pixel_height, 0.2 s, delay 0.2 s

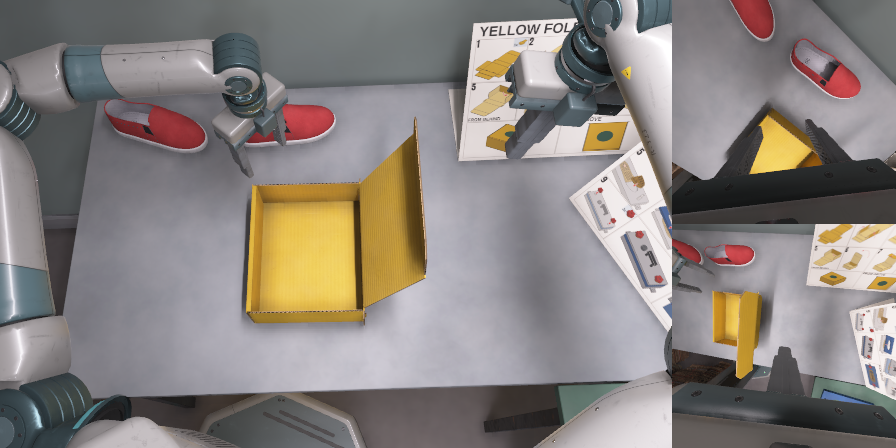R 227 655 377, -15 99 0, 99 15 0, 0. L -162 903 512, 0 100 -1, 66 1 76, 79. Base. Camera 1080, -3 93 38, 100 3 0

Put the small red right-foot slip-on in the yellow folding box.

R489184320500500528501 L263103179501430500531 B500500500
